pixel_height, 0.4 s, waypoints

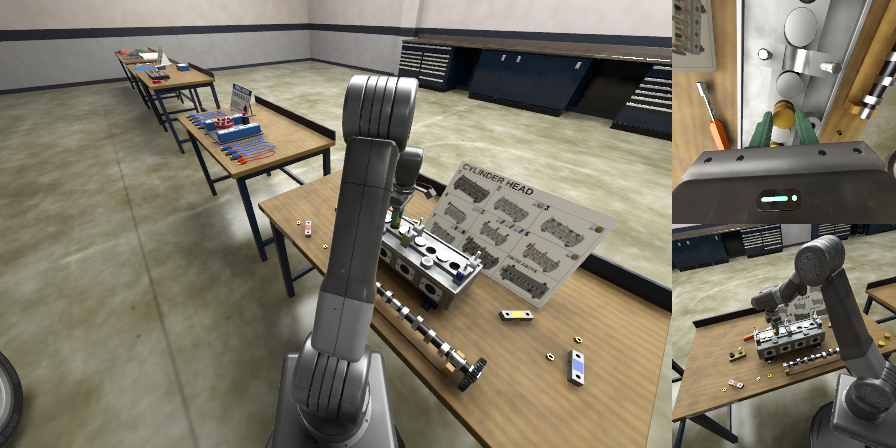R 213 543 651, -1 100 0, -59 0 -81, 32. Base. Camera 703, 0 66 75, 100 0 0

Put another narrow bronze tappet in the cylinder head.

R395220152500500500490
